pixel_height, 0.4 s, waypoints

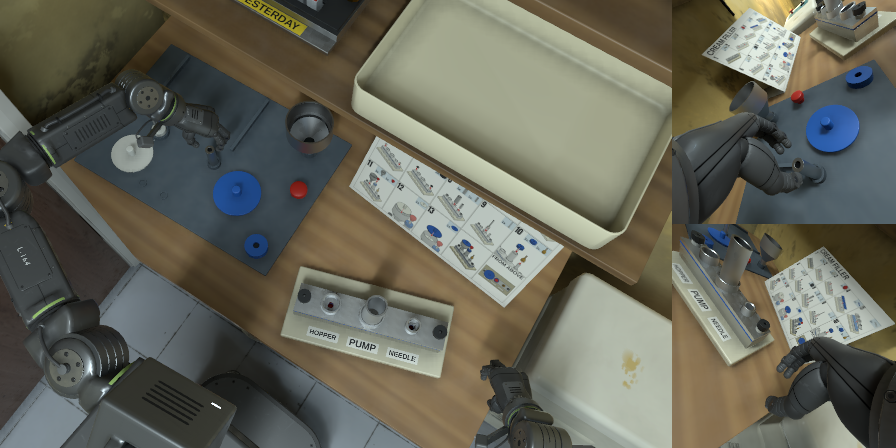R 332 1124 88, 0 100 0, -5 0 100, 33, tips 13 17 104, 20 62 105, 5 62 105, -8 34 55, -18 32 50. L -210 1145 577, 0 100 0, -100 0 -1, 33, tips 12 -16 104, 20 -62 105, 5 -62 105, -8 -34 55, -18 -32 50. Base. Camera 1251, 5 94 33, 100 -5 0

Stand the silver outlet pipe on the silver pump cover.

R489389128500500500501t501500500i500500500m500499499r500500500l500500500 L207145097500500500499t500500500i500501500m500501500r500500501l500500500 B500500500
